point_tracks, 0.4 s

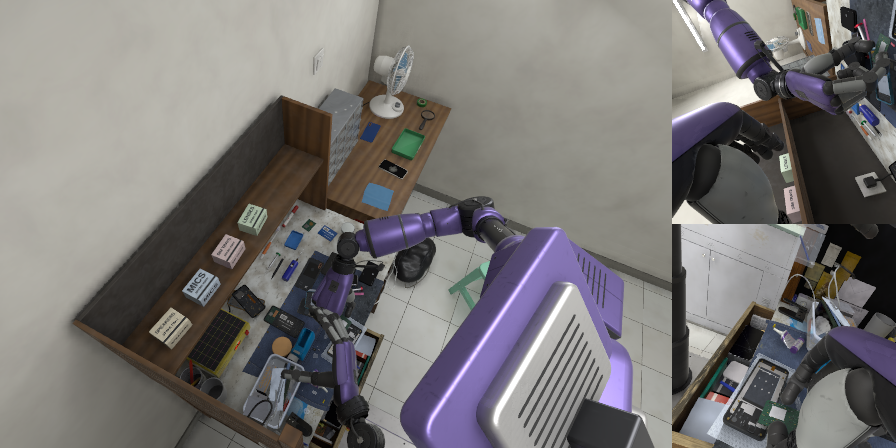R 29 388 1555, 15 68 72, -55 66 -51, 15, tips 30 52 196, 30 110 198, 11 77 118, -18 73 105, -38 71 95. L -103 378 1225, -86 -25 45, -44 81 -38, 168, tips 26 19 216, 37 -182 218, 7 -183 219, -22 -184 213, -49 -181 180. Camera 1552, 6 -56 -83
0: (337.9, 304.5, 1.469)
1: (344.7, 316.9, 1.564)
2: (340.0, 323.8, 1.546)
3: (0.030, 0.052, 0.196)
4: (0.030, 0.110, 0.198)
5: (0.011, 0.077, 0.118)
6: (-0.018, 0.073, 0.105)
7: (-0.038, 0.071, 0.095)
10: (335.0, 359.0, 1.171)
11: (287.7, 372.0, 1.189)
12: (316.2, 316.3, 1.261)
13: (0.026, 0.019, 0.216)
14: (0.037, -0.182, 0.218)
15: (0.007, -0.183, 0.219)
16: (-0.022, -0.184, 0.213)
17: (-0.049, -0.181, 0.180)

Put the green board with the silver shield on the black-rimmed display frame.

0: (342.2, 310.5, 1.488)
1: (351.6, 325.5, 1.570)
2: (348.9, 329.5, 1.560)
3: (0.030, 0.055, 0.196)
4: (0.030, 0.107, 0.197)
7: (-0.037, 0.071, 0.094)
10: (335.0, 359.2, 1.170)
11: (287.7, 372.2, 1.188)
12: (316.2, 316.5, 1.260)
13: (0.026, 0.018, 0.216)
